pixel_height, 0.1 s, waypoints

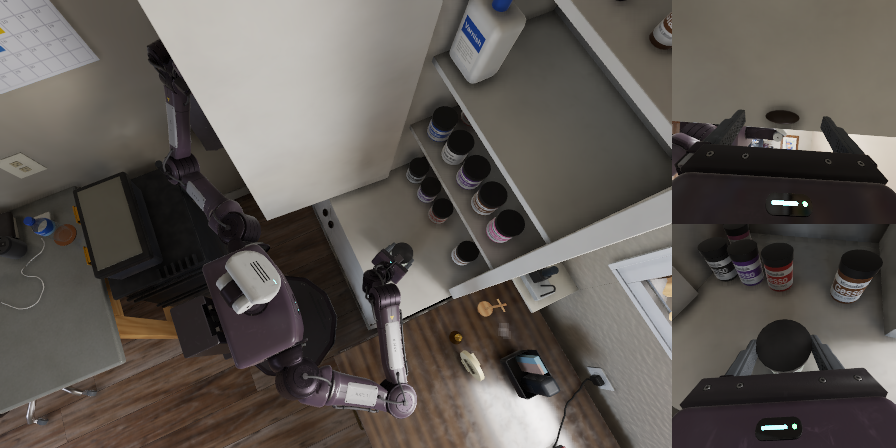R 227 1305 288, 55 62 57, 72 0 -69, 73. L -295 809 570, 73 0 -68, 0 -100 -1, 110. Camera 1384, 0 96 29, 100 0 0

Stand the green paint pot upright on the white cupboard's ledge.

R400253080500500500537 L218099575
